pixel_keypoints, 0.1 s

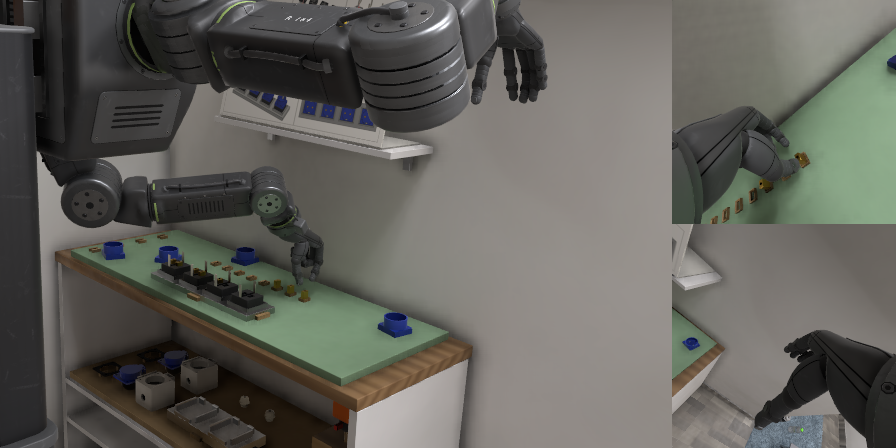R 208 -166 1020, -6 96 26, 68 -15 72, 81, tips 13 -10 103, 18 89 104, 3 90 105, -11 90 102, -24 88 86. L -57 101 1487, -6 96 26, -66 16 -74, 10, tips 13 -23 104, 13 -56 105, 5 -37 62, -8 -34 56, -17 -33 50. Base. Camera 550, 6 -96 -26

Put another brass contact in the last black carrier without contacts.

R670163500 L472489500465583502474579499t500500500i500501500m500500500l500500500 B500500500
